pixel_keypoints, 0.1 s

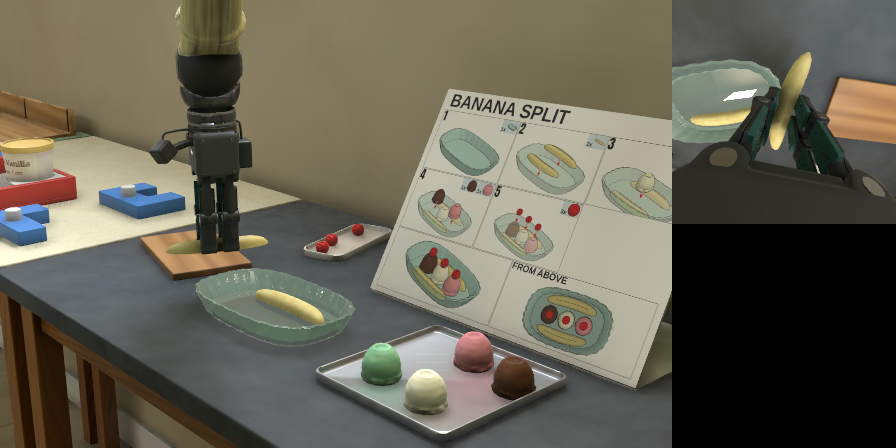R -160 16 1312, 1 96 28, -28 -27 92, 22. Base. Camera 467, -1 -96 -28

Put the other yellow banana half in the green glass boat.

R387393476389533477394519475 B500500500
